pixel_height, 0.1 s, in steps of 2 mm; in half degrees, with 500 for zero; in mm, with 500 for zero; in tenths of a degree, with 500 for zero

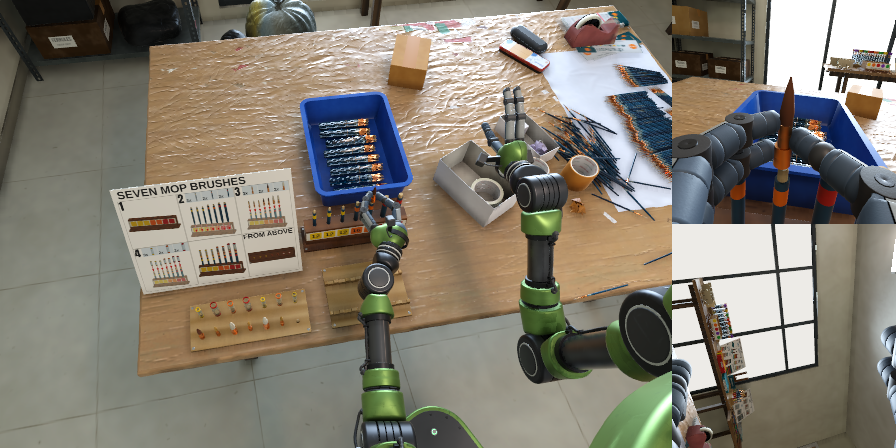R 393 753 764, -17 -26 95, 4 -97 -25, 126, tips 0 -75 146, 12 74 147, -12 74 147. L 128 961 664, -27 0 96, 96 0 27, 6, tips 0 12 145, 12 -10 146, -12 -12 147. Base. Camera 1912, 3 85 52, 100 -3 0

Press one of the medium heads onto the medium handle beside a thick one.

R497111580500500500500t500500500i500500500m500500500 L374195475500500500494t500492497i500507498m500507497 B500500500
